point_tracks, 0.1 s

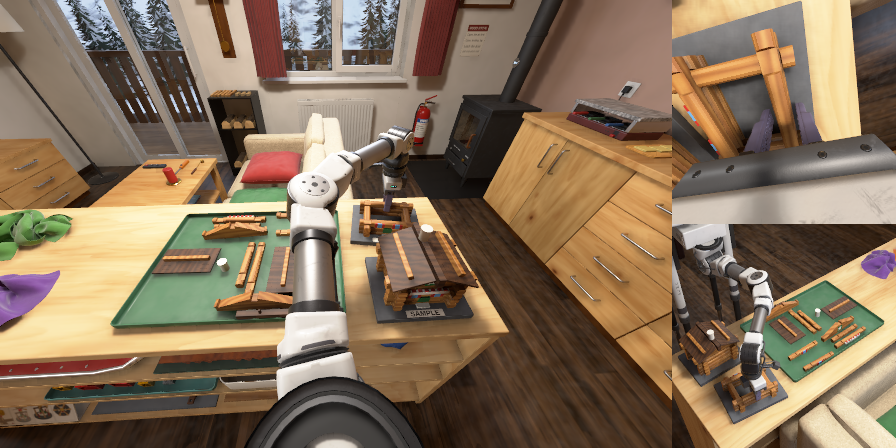R 175 -68 776, -1 75 67, 9 -66 74, 33. Base. Camera 530, 0 -74 -67
0: (391.8, 172.2, 0.697)
1: (386.2, 207.9, 0.757)
2: (385.1, 198.8, 0.796)
base: (0.000, 0.000, 0.000)

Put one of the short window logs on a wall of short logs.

0: (392.0, 171.3, 0.695)
1: (386.3, 207.2, 0.755)
2: (385.2, 198.1, 0.794)
